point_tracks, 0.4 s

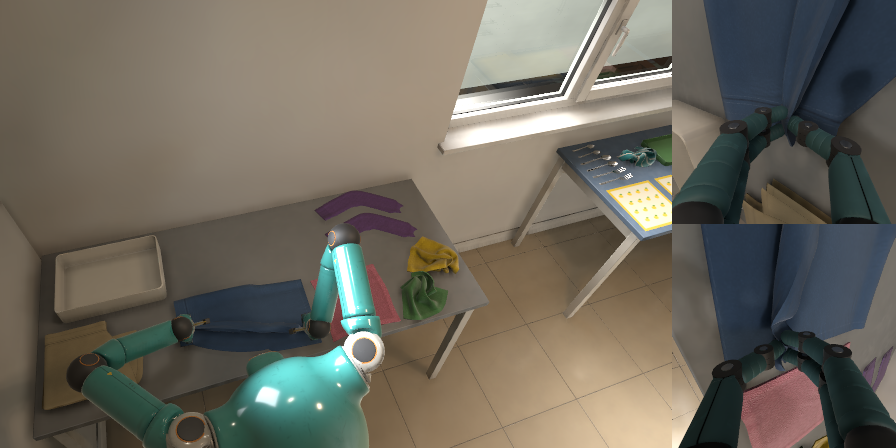R -99 363 1690, -20 19 96, -26 -96 13, 0, tips 0 -7 145, 12 5 145, -12 4 146. L -520 363 1655, -21 20 96, 25 96 -14, 0, tips 0 11 144, 12 -4 147, -12 -5 147. Base. Camera 1567, 7 -65 -76
0: (312.5, 325.3, 1.575)
1: (308.0, 327.3, 1.689)
2: (306.6, 321.8, 1.691)
3: (0.000, -0.007, 0.145)
4: (0.012, 0.005, 0.145)
5: (-0.012, 0.004, 0.146)
10: (183.3, 327.1, 1.540)
11: (187.2, 329.5, 1.654)
12: (186.1, 323.8, 1.657)
13: (0.000, 0.011, 0.144)
14: (0.012, -0.004, 0.147)
15: (-0.012, -0.005, 0.147)
base: (0.000, 0.000, 0.000)

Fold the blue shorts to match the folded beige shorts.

0: (312.6, 325.8, 1.574)
1: (308.3, 327.8, 1.689)
2: (306.8, 322.3, 1.691)
3: (0.000, 0.020, 0.128)
4: (0.012, -0.015, 0.134)
5: (-0.012, -0.018, 0.133)
10: (183.3, 327.3, 1.540)
11: (187.1, 329.6, 1.654)
12: (186.0, 323.9, 1.656)
13: (0.000, -0.016, 0.128)
14: (0.012, 0.020, 0.133)
15: (-0.012, 0.019, 0.133)
